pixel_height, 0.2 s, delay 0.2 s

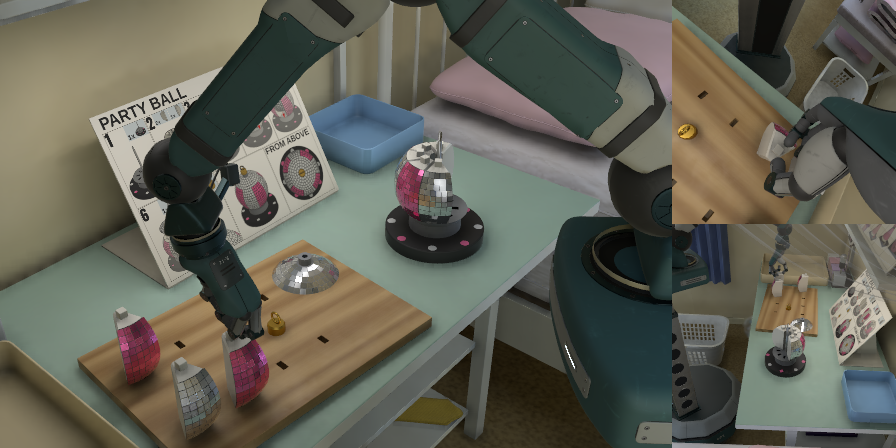R -154 684 828, -28 87 40, 66 48 -58, 7, tips 18 34 110, 17 69 108, 6 44 74. Base. Camera 833, -1 55 84, 100 1 0

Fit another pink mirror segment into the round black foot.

R222316150500500500493t500514502i500500500m500500500 B500500500
